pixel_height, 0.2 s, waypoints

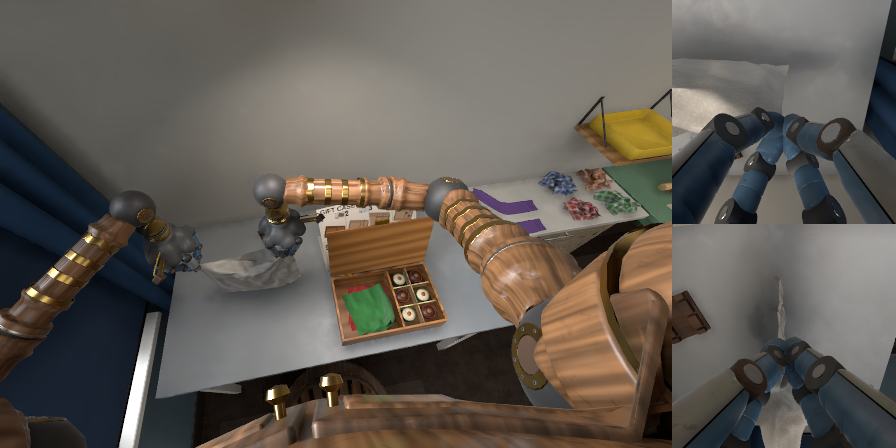R -150 748 408, 0 100 0, -57 0 -82, 0, tips 0 -8 183, 10 1 184, 0 11 180, -12 -2 177. L -444 747 353, 0 100 0, -57 0 -82, 0, tips 0 9 181, 11 0 180, 0 -11 181, -9 -1 183. Base. Camera 1076, 0 83 56, 100 0 0

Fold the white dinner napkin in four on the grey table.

R288250314500500499500t500523488i470499483m501476485r517503490 L191266319500500500499t500482489i475500484m501525485r529501483 B500501500
